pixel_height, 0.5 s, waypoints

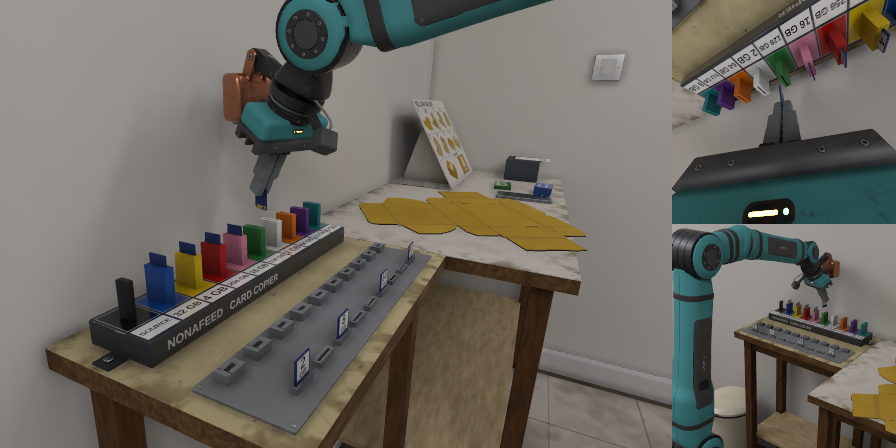R -103 122 589, -38 87 32, -65 0 -76, 1. Camera 258, 1 29 96, 100 -4 0

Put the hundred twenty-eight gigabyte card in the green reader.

R254197116500471501499
